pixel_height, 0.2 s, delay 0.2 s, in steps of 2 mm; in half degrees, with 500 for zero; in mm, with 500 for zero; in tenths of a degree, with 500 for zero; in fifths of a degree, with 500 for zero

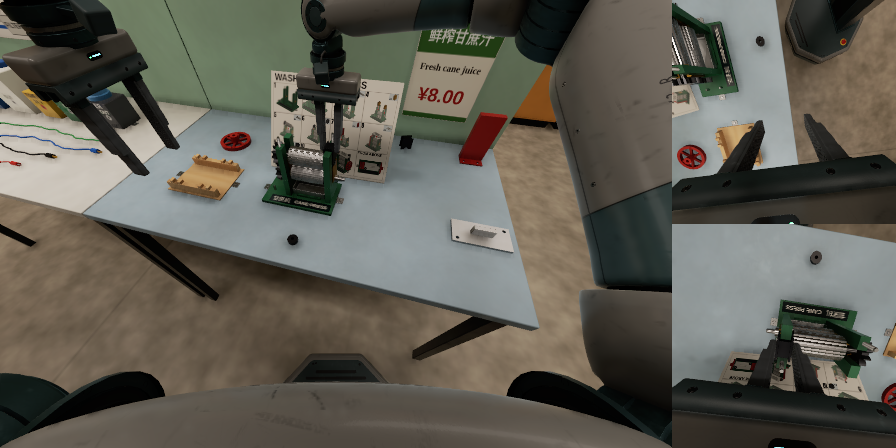R -15 344 522, 0 100 0, -97 0 26, 27. L -330 249 349, 0 100 0, -26 0 -97, 69. Base. Head 0 52. Camera 1379, 0 80 61, 100 0 0

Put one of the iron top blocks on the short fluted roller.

R329146515500500500490 L154154565 B500500500
